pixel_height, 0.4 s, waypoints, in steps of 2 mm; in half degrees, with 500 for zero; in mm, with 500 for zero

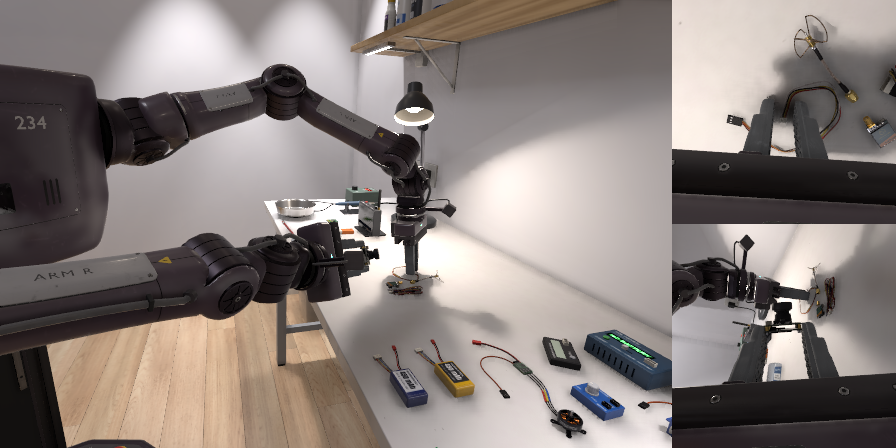R 48 233 589, 60 20 78, 21 89 -40, 31. L 198 350 832, 11 99 -6, -46 0 -89, 17. Camera 1114, 1 29 96, 100 -4 0

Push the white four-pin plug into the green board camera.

R357256441500500500491 L411268381500500500500
